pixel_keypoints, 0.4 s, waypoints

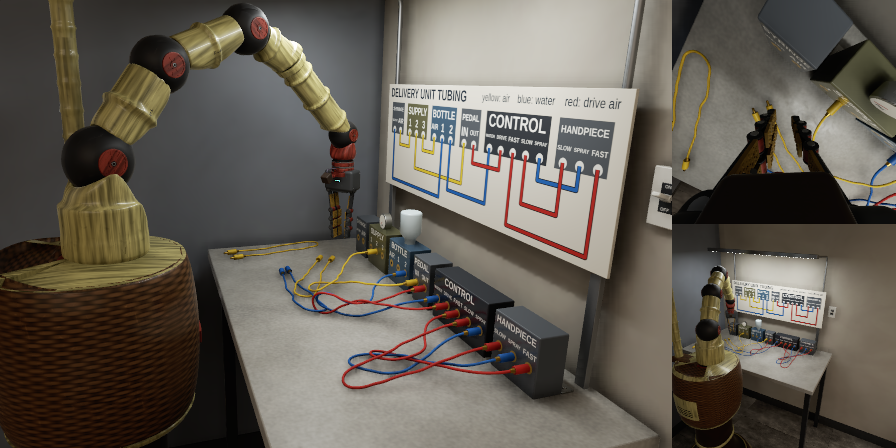R 17 18 1550, -1 97 26, 86 14 -50, 24. Base. Camera 516, 2 -97 -26

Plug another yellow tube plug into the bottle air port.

R497448518489505514503507521 B500500500
